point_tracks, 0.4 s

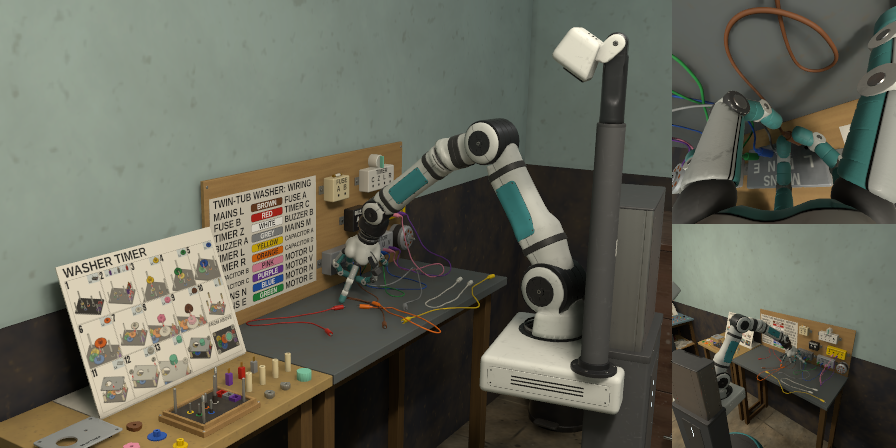R 46 150 2351, -26 75 61, -79 -53 31, 19, tips 0 -17 132, 113 -36 129, 11 14 133, -11 15 133, -113 -37 129. Base. Camera 721, 0 -97 -22
0: (363.5, 245.1, 2.278)
1: (357.1, 280.2, 2.345)
2: (345.9, 272.6, 2.357)
3: (0.000, -0.017, 0.132)
4: (0.113, -0.036, 0.129)
5: (0.011, 0.014, 0.133)
6: (-0.011, 0.015, 0.133)
7: (-0.113, -0.037, 0.129)
base: (0.000, 0.000, 0.000)

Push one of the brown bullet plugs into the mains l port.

0: (360.9, 243.3, 2.280)
1: (352.9, 276.9, 2.349)
2: (346.1, 272.1, 2.357)
3: (0.000, -0.017, 0.133)
4: (0.114, -0.037, 0.129)
5: (-0.007, 0.013, 0.124)
6: (0.007, 0.011, 0.123)
7: (-0.113, -0.037, 0.128)
